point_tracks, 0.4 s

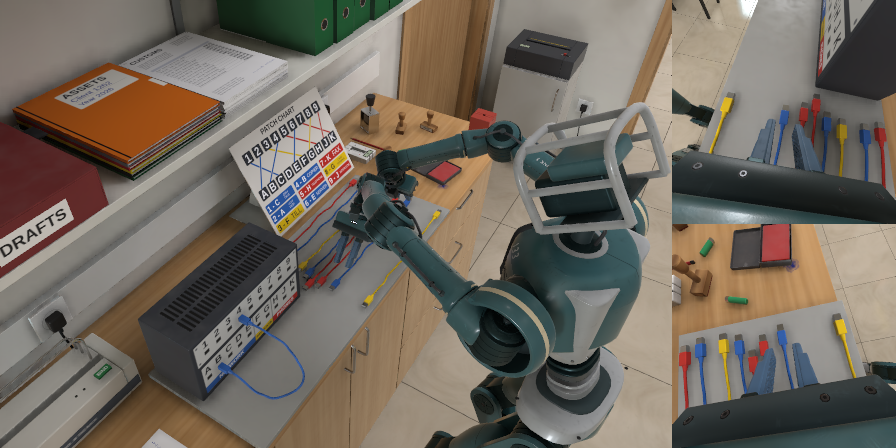R 201 -88 1719, 30 34 89, 84 34 -41, 25. L 20 97 1512, -35 93 10, -83 -35 43, 25. Base. Camera 1150, 0 -75 -66
0: (393.8, 177.1, 1.612)
1: (395.6, 191.1, 1.728)
2: (409.0, 195.9, 1.710)
10: (358.5, 217.2, 1.500)
11: (335.5, 256.5, 1.522)
12: (349.7, 263.0, 1.502)
base: (0.000, 0.000, 0.000)

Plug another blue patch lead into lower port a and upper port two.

0: (392.7, 181.2, 1.624)
1: (394.5, 195.0, 1.740)
2: (407.6, 199.9, 1.722)
10: (357.4, 221.5, 1.512)
11: (334.6, 260.5, 1.533)
12: (348.7, 267.0, 1.514)
